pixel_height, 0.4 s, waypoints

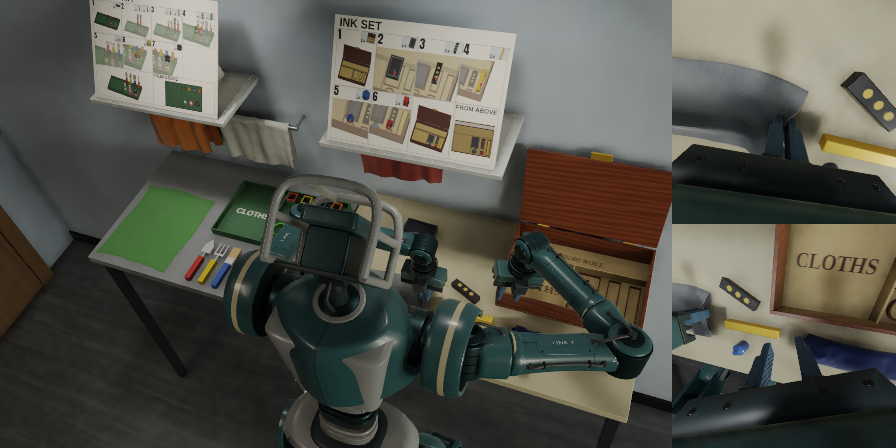R 217 1401 942, -19 98 9, 98 20 -5, 31. L 15 1493 1023, -4 100 2, 92 4 -39, 5. Base. Camera 1512, -11 75 65, 99 15 0

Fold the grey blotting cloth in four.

R507294111 L420289042496500491495 B500500500
